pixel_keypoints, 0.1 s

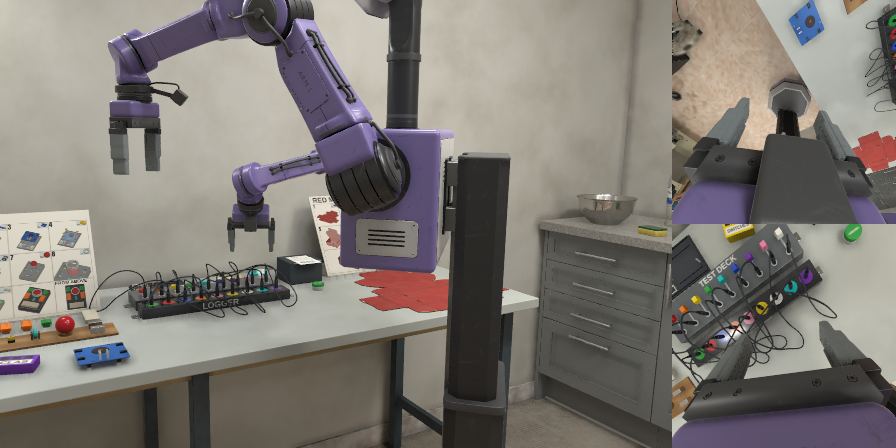R -230 59 1605, -6 82 57, 100 1 10, 94. L -382 -111 1130, -1 99 16, 26 -15 95, 94. Base. Camera 503, 1 -99 -16

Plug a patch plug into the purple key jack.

R421490475395538477436536492 L300319500 B500500500
